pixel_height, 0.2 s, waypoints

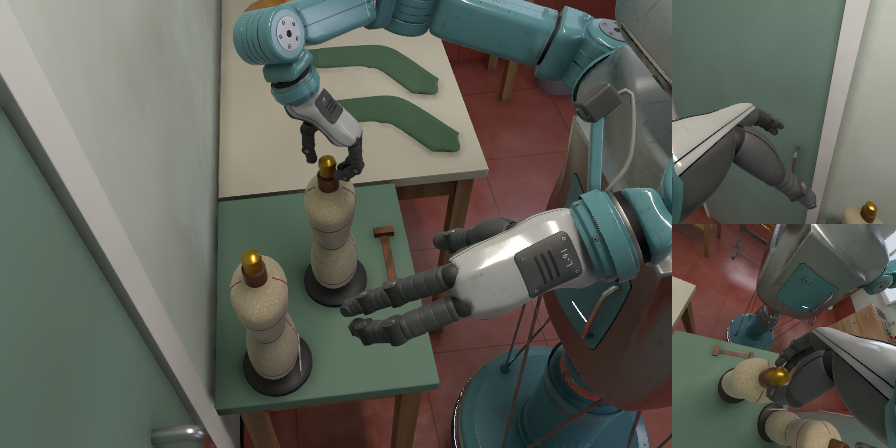R -39 647 632, -20 98 9, 89 22 -39, 30, tips 15 24 124, 24 70 126, 6 70 125. L 40 409 271, -64 67 38, 65 21 73, 96, tips 15 12 123, 21 -106 124, 4 -106 125. Base. Camera 967, -3 78 62, 100 4 0

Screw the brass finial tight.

R325162320500502500490t500505500i500494500m500495500 L404274558 B500500500
